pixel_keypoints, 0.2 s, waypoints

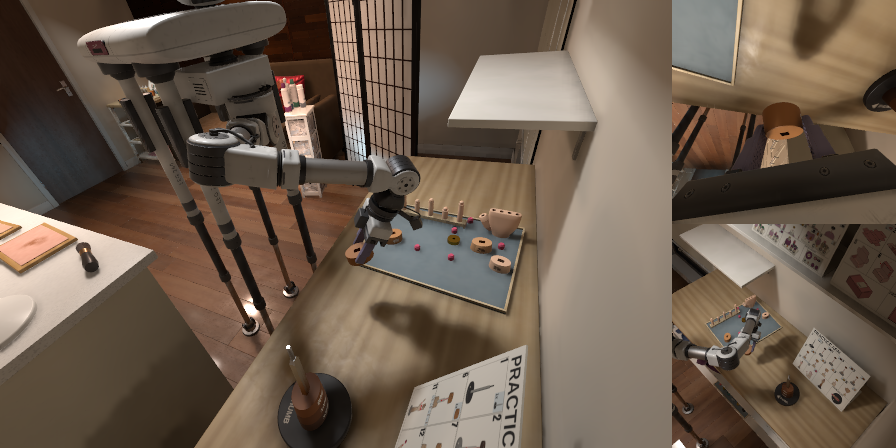R 58 65 762, -33 73 59, 5 64 -76, 49. Base. Camera 680, -14 -79 -60

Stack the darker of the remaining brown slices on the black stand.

R534481453513531443520556448 B500500500
